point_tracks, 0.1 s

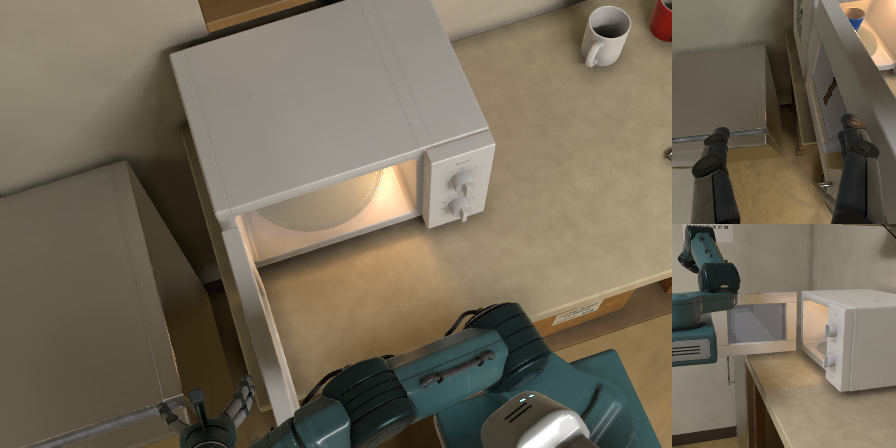R -187 252 1288, -16 -41 90, 97 -24 7, 106, tips 0 -64 122, 10 63 123, -10 63 123. Camera 1523, -7 -41 -91
0: (208.3, 450.1, 1.180)
1: (162.6, 408.5, 1.284)
2: (247.8, 386.2, 1.292)
3: (0.000, -0.064, 0.122)
4: (0.010, 0.063, 0.123)
5: (-0.010, 0.063, 0.123)

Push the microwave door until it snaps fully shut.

0: (233.3, 447.1, 1.191)
1: (186.9, 406.7, 1.296)
2: (271.0, 384.6, 1.303)
4: (0.010, 0.062, 0.123)
5: (-0.010, 0.062, 0.123)
